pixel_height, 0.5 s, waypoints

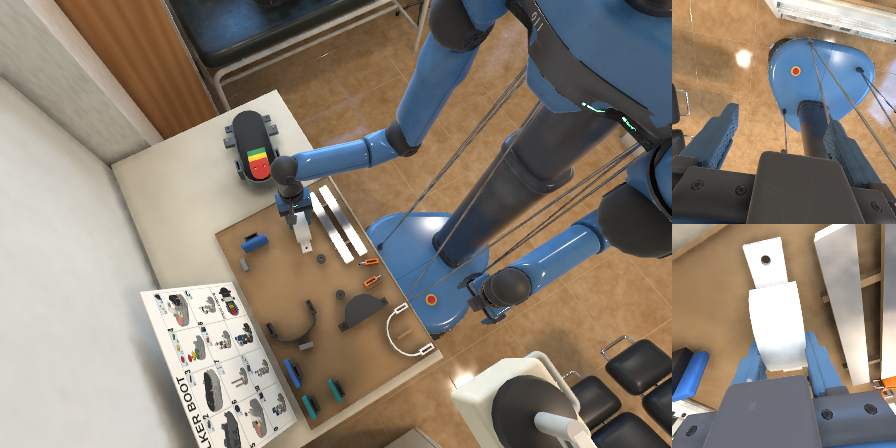R -120 1075 397, 7 96 -25, 96 0 26, 43. L 353 1017 148, 0 100 0, -50 0 87, 94. Base. Camera 1121, -1 94 34, 100 1 0

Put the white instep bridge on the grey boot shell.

R297215085500500500490 L474301104 B500500500
